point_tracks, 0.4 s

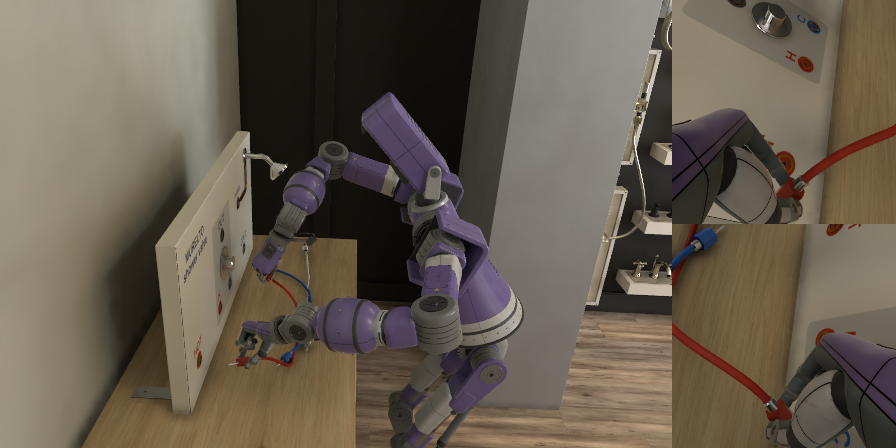R -206 158 1741, -14 53 84, -61 62 -50, 5, tips 16 34 124, 15 62 125, 7 45 62, -11 43 55. L -217 323 1380, -51 83 24, 57 53 -63, 6, tips 16 -32 124, 15 -61 125, 7 -45 62, -11 -43 56. Base. Camera 1875, 3 -91 -42
0: (268.7, 256.1, 1.641)
1: (269.6, 272.5, 1.747)
2: (264.1, 278.0, 1.735)
3: (0.016, 0.034, 0.124)
4: (0.015, 0.062, 0.125)
5: (0.007, 0.045, 0.062)
6: (-0.011, 0.043, 0.055)
10: (268.5, 318.5, 1.351)
11: (246.9, 361.6, 1.372)
12: (241.9, 354.3, 1.388)
13: (0.016, -0.032, 0.124)
14: (0.015, -0.061, 0.125)
15: (0.007, -0.045, 0.062)
16: (-0.011, -0.043, 0.056)
base: (0.000, 0.000, 0.000)

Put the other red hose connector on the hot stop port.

0: (269.3, 273.9, 1.609)
1: (263.0, 290.2, 1.710)
2: (260.0, 295.5, 1.698)
3: (0.017, 0.058, 0.115)
4: (0.019, 0.038, 0.116)
5: (0.006, 0.045, 0.063)
10: (265.1, 328.5, 1.361)
11: (242.9, 364.8, 1.403)
12: (241.4, 358.3, 1.418)
13: (0.019, -0.063, 0.110)
14: (0.021, -0.032, 0.111)
